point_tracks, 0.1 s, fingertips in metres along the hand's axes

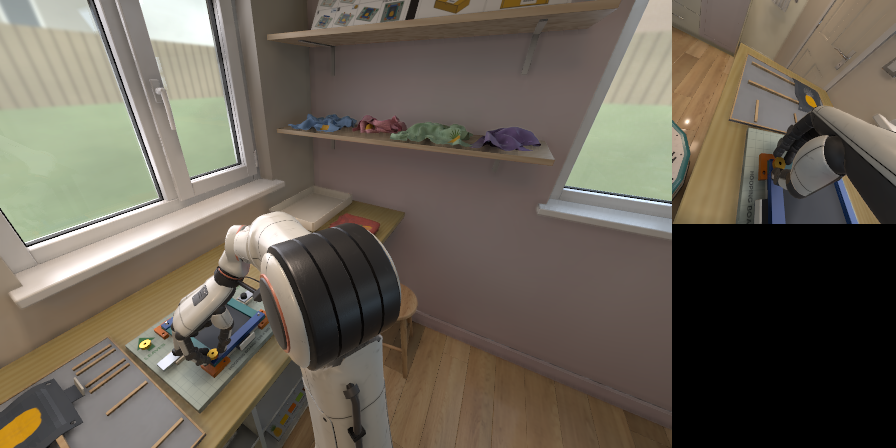R -306 313 637, -1 87 50, -84 27 -48, 16, tips 21 46 176, 34 84 178, 8 83 177, -14 60 80, -31 59 72. Base. Camera 1452, 0 -87 -49
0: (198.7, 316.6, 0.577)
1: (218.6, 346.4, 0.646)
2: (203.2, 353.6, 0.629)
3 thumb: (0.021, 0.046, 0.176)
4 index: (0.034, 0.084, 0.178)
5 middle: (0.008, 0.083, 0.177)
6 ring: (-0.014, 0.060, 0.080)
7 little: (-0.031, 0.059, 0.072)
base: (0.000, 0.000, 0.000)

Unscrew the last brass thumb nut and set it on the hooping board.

0: (198.8, 316.0, 0.579)
1: (214.9, 346.9, 0.645)
2: (207.2, 353.4, 0.630)
3 thumb: (0.022, 0.061, 0.172)
4 index: (0.032, 0.074, 0.175)
5 middle: (0.008, 0.077, 0.174)
